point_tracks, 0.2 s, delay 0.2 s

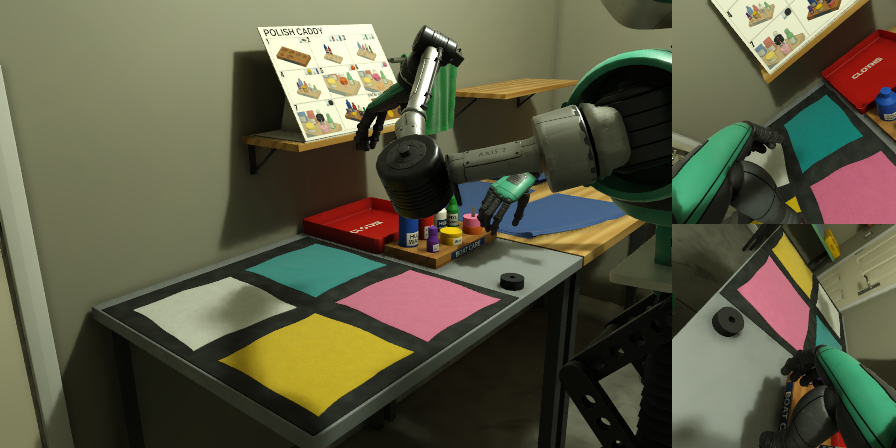R 408 3 1486, -12 86 49, -81 21 -56, 72, tips 15 3 124, 21 90 125, 4 90 125, -13 91 122, -28 92 108. L 114 -155 1227, 3 95 31, 74 18 -65, 96, tips 15 12 123, 21 -106 124, 4 -106 125, -12 -107 122, -28 -104 102. Base. Camera 1365, -3 -95 -30
0: (516.4, 179.9, 1.426)
1: (515.3, 220.3, 1.511)
2: (490.6, 228.2, 1.460)
3: (0.015, 0.003, 0.124)
4: (0.021, 0.090, 0.125)
5: (0.004, 0.090, 0.125)
6: (-0.013, 0.091, 0.122)
7: (-0.028, 0.092, 0.108)
10: (391.8, 84.8, 1.191)
11: (415.8, 148.9, 1.190)
12: (369.5, 143.0, 1.265)
13: (0.015, 0.012, 0.123)
14: (0.021, -0.106, 0.124)
15: (0.004, -0.106, 0.125)
16: (-0.012, -0.107, 0.122)
17: (-0.028, -0.104, 0.102)
base: (0.000, 0.000, 0.000)

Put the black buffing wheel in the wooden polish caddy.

0: (521.9, 194.8, 1.350)
1: (523.3, 236.6, 1.434)
2: (493.8, 244.8, 1.389)
4: (0.021, 0.091, 0.125)
5: (0.004, 0.091, 0.125)
6: (-0.013, 0.092, 0.122)
10: (391.9, 84.9, 1.191)
11: (415.9, 149.0, 1.190)
12: (369.6, 143.1, 1.265)
